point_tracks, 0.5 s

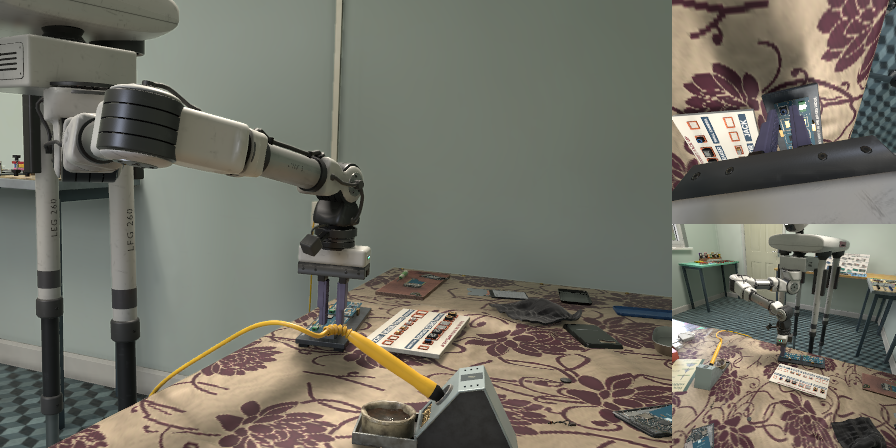R -7 155 1062, -5 99 13, -97 -8 22, 17. Base. Camera 332, 4 -99 -12
0: (334.2, 245.0, 1.047)
1: (341.5, 317.7, 1.058)
2: (319.9, 315.3, 1.066)
base: (0.000, 0.000, 0.000)

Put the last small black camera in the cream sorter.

0: (333.4, 250.0, 1.048)
1: (341.2, 322.6, 1.059)
2: (319.7, 320.3, 1.067)
